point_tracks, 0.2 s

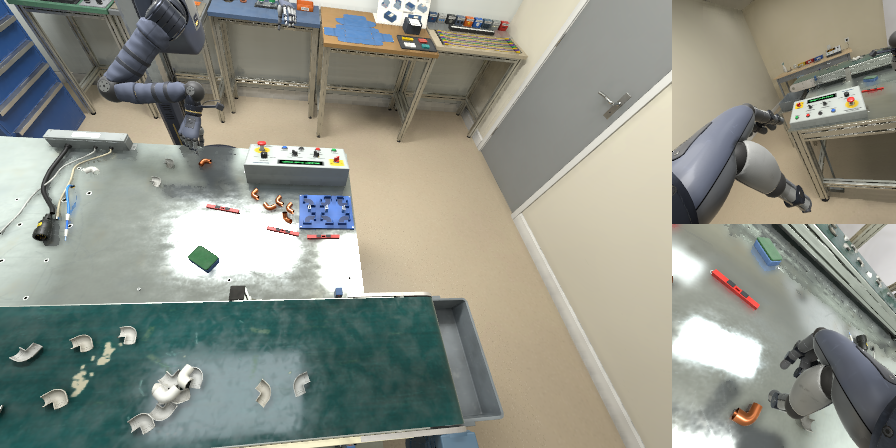R -578 -319 1186, -17 51 84, -14 83 -54, 19, tips 15 23 124, 15 71 126, 6 44 74, -10 40 66, -22 39 59. L -279 -1046 1480, -13 93 35, -53 -36 77, 96, tips 15 12 123, 21 -106 124, 4 -106 125, -13 -107 122, -28 -104 102. Base. Camera 1011, 13 -55 -83
0: (191.2, 124.7, 1.085)
1: (200.5, 144.5, 1.197)
2: (196.8, 150.8, 1.176)
3: (0.015, 0.023, 0.124)
4: (0.015, 0.071, 0.126)
5: (0.006, 0.044, 0.074)
6: (-0.010, 0.040, 0.066)
7: (-0.022, 0.039, 0.059)
10: (283.8, -2.5, 1.438)
11: (278.2, 26.9, 1.524)
12: (286.6, 23.0, 1.435)
13: (0.015, 0.012, 0.123)
14: (0.021, -0.106, 0.124)
15: (0.004, -0.106, 0.125)
16: (-0.013, -0.107, 0.122)
17: (-0.028, -0.104, 0.102)
base: (0.000, 0.000, 0.000)

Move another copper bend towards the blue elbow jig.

0: (195.4, 124.1, 1.138)
1: (203.2, 143.5, 1.248)
2: (198.9, 149.2, 1.226)
4: (0.015, 0.070, 0.126)
5: (0.006, 0.044, 0.073)
6: (-0.010, 0.041, 0.066)
7: (-0.021, 0.039, 0.059)
10: (284.0, -2.3, 1.438)
11: (278.4, 27.0, 1.524)
12: (286.8, 23.1, 1.435)
base: (0.000, 0.000, 0.001)
